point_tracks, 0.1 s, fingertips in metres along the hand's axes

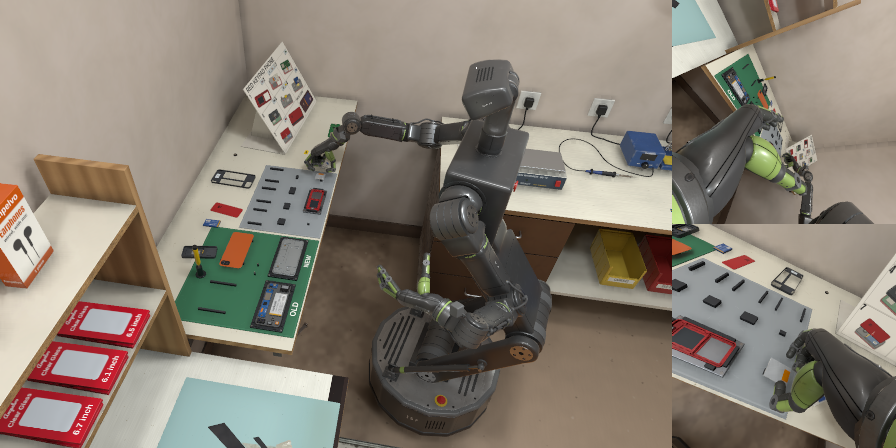R -58 -193 1871, -4 89 45, -98 -11 14, 25, tips 16 19 106, 16 75 108, 6 43 74, -10 40 66, -22 39 59. L 167 98 1228, -19 -86 48, 95 -28 -14, 96, tips 15 12 123, 21 -106 124, 4 -106 125, -13 -107 122, -28 -104 102. Base. Camera 1193, 2 -71 -70
0: (320.4, 140.9, 1.817)
1: (325.4, 172.3, 1.868)
2: (313.8, 171.2, 1.874)
3 thumb: (0.016, 0.019, 0.106)
4 index: (0.016, 0.075, 0.108)
5 middle: (0.006, 0.043, 0.074)
6 ring: (-0.010, 0.040, 0.066)
7 little: (-0.022, 0.039, 0.059)
10: (415.4, 308.7, 1.171)
11: (425.6, 256.5, 1.220)
12: (380.1, 269.2, 1.236)
13 thumb: (0.015, 0.012, 0.123)
14 index: (0.021, -0.106, 0.124)
15 middle: (0.004, -0.106, 0.125)
16 ring: (-0.013, -0.107, 0.122)
17 little: (-0.028, -0.104, 0.102)
base: (0.000, 0.000, 0.000)

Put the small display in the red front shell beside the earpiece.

0: (320.5, 144.1, 1.824)
1: (325.3, 175.5, 1.874)
2: (313.6, 174.2, 1.880)
7 little: (-0.021, 0.039, 0.060)
10: (415.4, 308.7, 1.171)
11: (425.5, 256.5, 1.220)
12: (380.0, 269.2, 1.236)
